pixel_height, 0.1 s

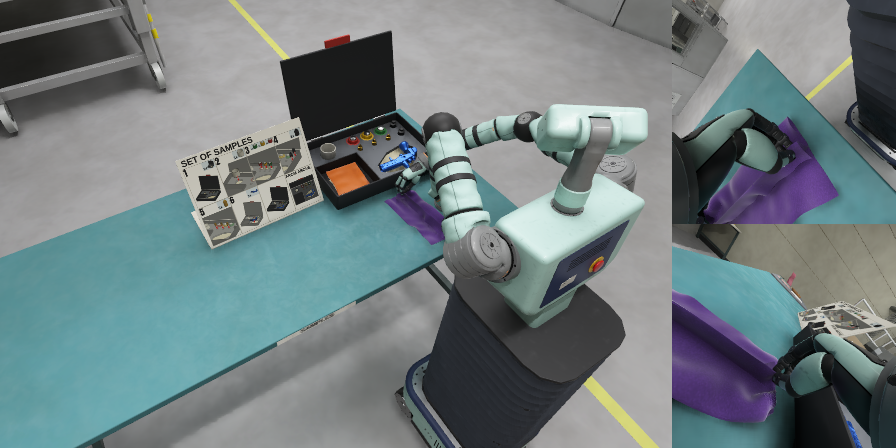R 235 1150 1172, -24 96 -15, -90 -28 -35, 0, tips 13 37 102, 18 47 104, 3 44 102. L 352 1150 998, -24 96 -14, -78 -28 -56, 0, tips 12 -37 102, 17 -48 104, 4 -47 104. Base. Camera 1180, 0 75 66, 100 0 0

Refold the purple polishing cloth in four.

R403191028500500500500t502510495i499490496m500500500 L444228028500501499500t503488495i500510496m500502499 B500500500
